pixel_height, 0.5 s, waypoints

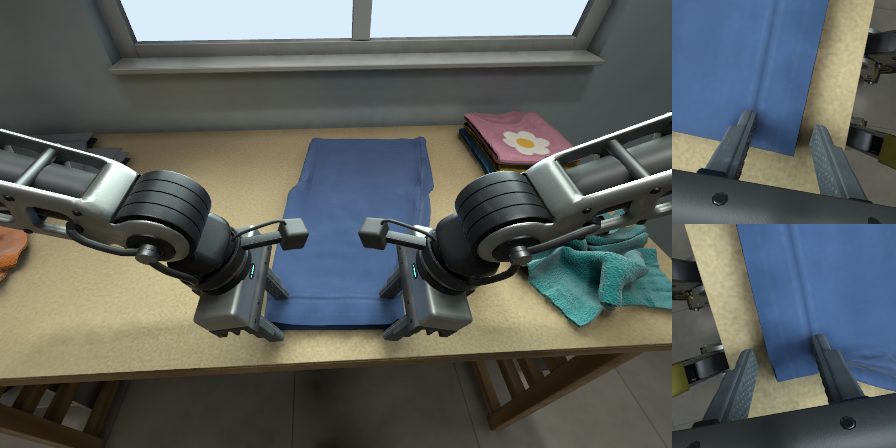R 75 380 202, -31 95 9, 0 -9 100, 48. L -80 380 201, 31 95 8, 0 8 -100, 48. Base. Head 0 46. Camera 404, 0 72 69, 100 0 0

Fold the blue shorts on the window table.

R389314015500500500500 L277315015 B500500500
